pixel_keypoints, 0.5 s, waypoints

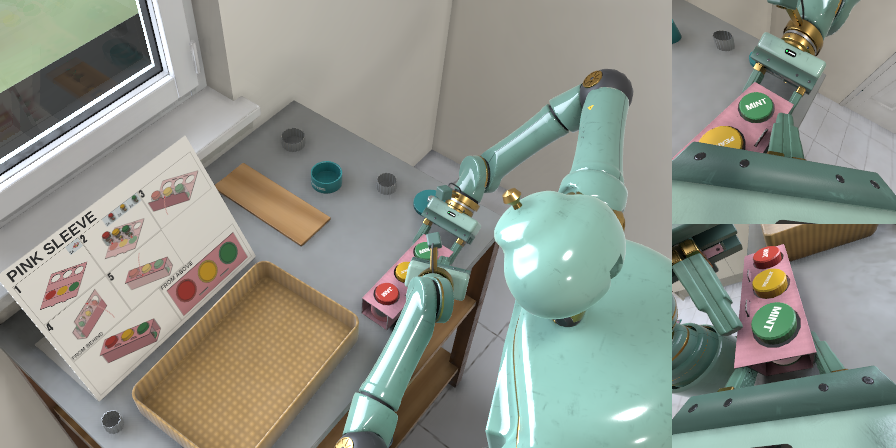R 190 75 1457, -52 85 4, -77 -49 42, 64. L 213 77 1391, 26 -25 93, 95 23 -20, 0. Base. Camera 1189, -1 -64 -77

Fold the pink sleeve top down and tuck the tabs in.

R620479501610571498570535503 L598575479615550480597544482 B500500500
